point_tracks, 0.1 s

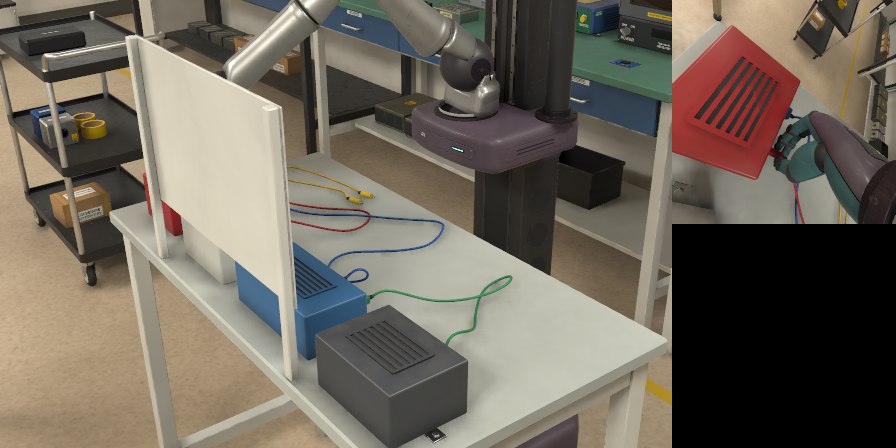R -235 -75 1903, 26 95 17, -39 -6 92, 6, tips 14 34 124, 24 56 125, 7 54 125, -10 42 56, -22 42 51. Base. Camera 825, -5 -89 -45
0: (210.9, 134.7, 1.883)
1: (228.2, 188.3, 1.891)
2: (224.9, 188.1, 1.915)
3: (0.014, 0.034, 0.124)
4: (0.024, 0.056, 0.125)
5: (0.007, 0.054, 0.125)
6: (-0.010, 0.042, 0.056)
7: (-0.022, 0.042, 0.051)
base: (0.000, 0.000, 0.000)

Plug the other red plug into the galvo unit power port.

0: (207.1, 135.4, 1.878)
1: (224.5, 189.1, 1.890)
2: (222.0, 188.8, 1.908)
3: (0.017, 0.053, 0.117)
4: (0.022, 0.046, 0.121)
5: (0.006, 0.046, 0.121)
7: (-0.021, 0.041, 0.052)
